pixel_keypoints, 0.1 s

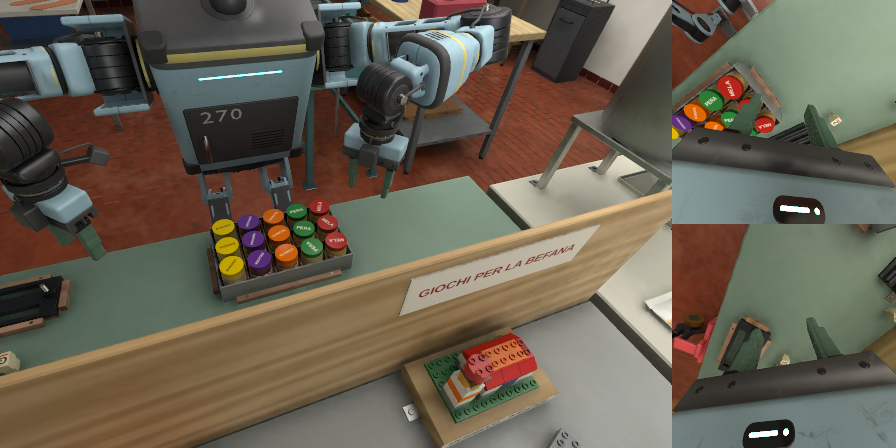R -422 34 600, -6 70 71, 91 33 -25, 61. L 68 -78 752, -6 70 71, 91 33 -25, 60. Base. Camera 631, 6 -70 -72

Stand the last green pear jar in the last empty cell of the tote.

done
